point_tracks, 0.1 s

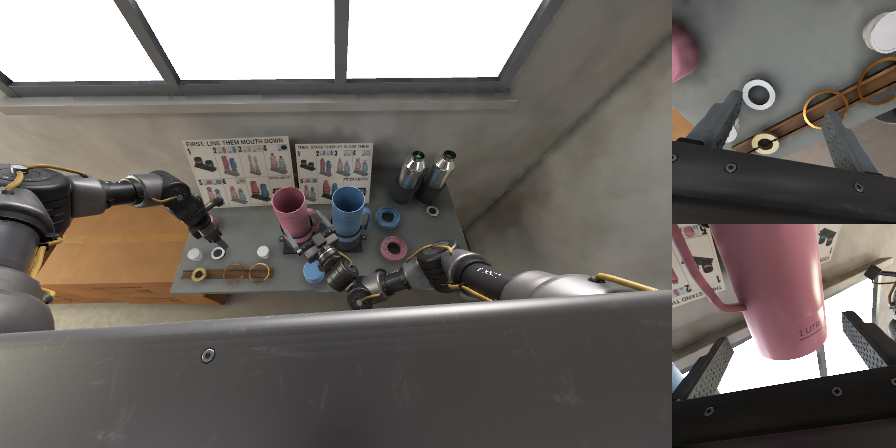R -106 0 725, -59 -70 40, -81 51 -29, 110. L -434 54 825, 0 50 87, 72 60 -34, 80. Base. Camera 873, 0 -49 -87
0: (323.6, 250.7, 0.677)
1: (319.0, 212.8, 0.744)
2: (284.9, 233.5, 0.706)
10: (200.1, 221.1, 0.721)
11: (224.6, 246.3, 0.808)
12: (209.8, 229.4, 0.842)
base: (0.000, 0.000, 0.000)

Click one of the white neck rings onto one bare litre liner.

0: (323.6, 250.6, 0.678)
1: (319.1, 212.8, 0.745)
2: (285.0, 233.4, 0.706)
10: (197.5, 229.6, 0.758)
11: (221.5, 252.4, 0.845)
12: (207.1, 236.3, 0.879)
